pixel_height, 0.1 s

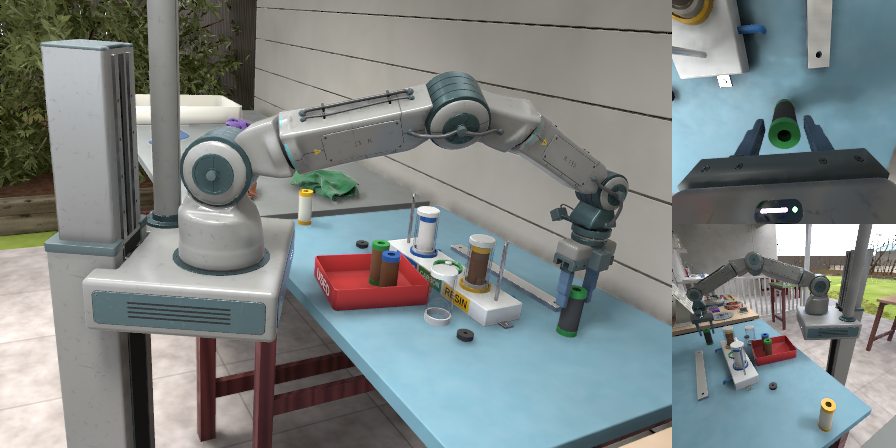R 503 480 1005, -1 100 0, 89 1 45, 56. Base. Camera 557, 3 34 94, 100 -7 0

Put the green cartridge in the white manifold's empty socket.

R573297076500500500475
